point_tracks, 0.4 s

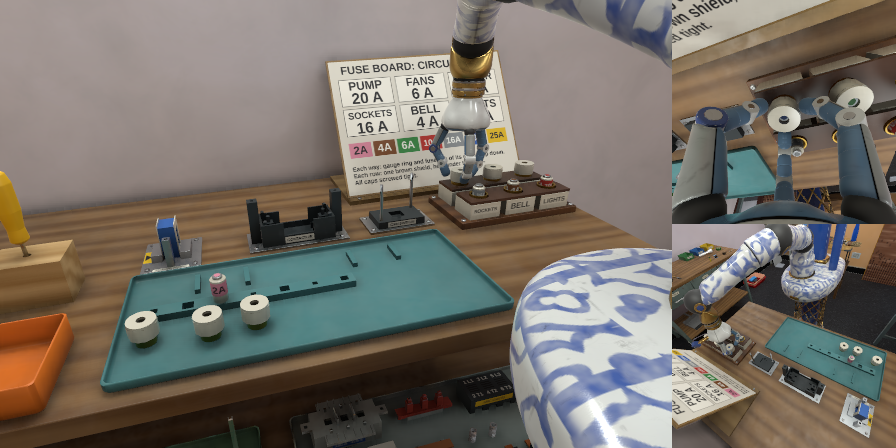R 251 -105 896, 3 91 42, 85 19 -48, 41, tips 0 -29 146, 25 14 147, -24 15 146. Base. Camera 371, -4 -90 -43
0: (465.2, 110.6, 0.846)
1: (444.9, 168.9, 0.911)
2: (474.9, 173.1, 0.881)
3: (0.000, -0.029, 0.146)
4: (0.025, 0.014, 0.147)
5: (-0.024, 0.015, 0.146)
base: (0.000, 0.000, 0.000)

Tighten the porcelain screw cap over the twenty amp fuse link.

0: (464.8, 110.4, 0.846)
1: (445.7, 173.1, 0.886)
2: (472.7, 168.7, 0.906)
4: (0.026, 0.014, 0.147)
5: (-0.026, 0.015, 0.146)
